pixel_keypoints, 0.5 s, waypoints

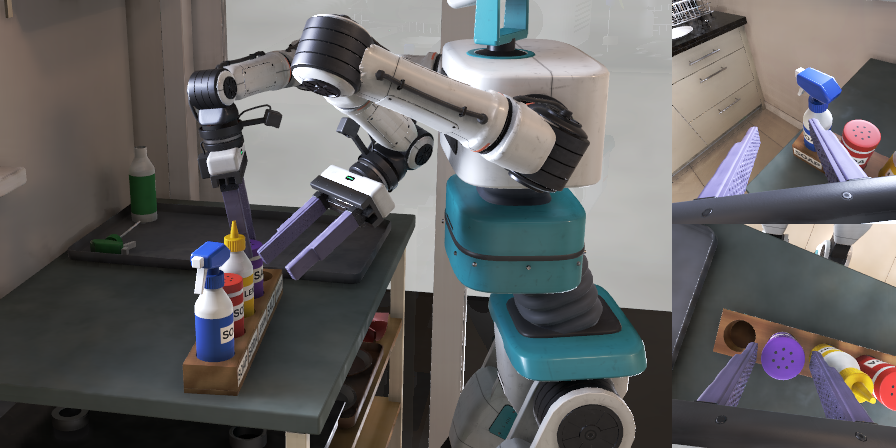R -147 32 1714, 17 93 31, 1 32 -95, 69. L -75 51 1470, -70 65 -29, -57 -26 78, 65. Base. Camera 701, 0 -95 -31

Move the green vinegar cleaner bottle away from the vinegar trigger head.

R394391501410483502402511500 L505470500430540500462566500 B500500500
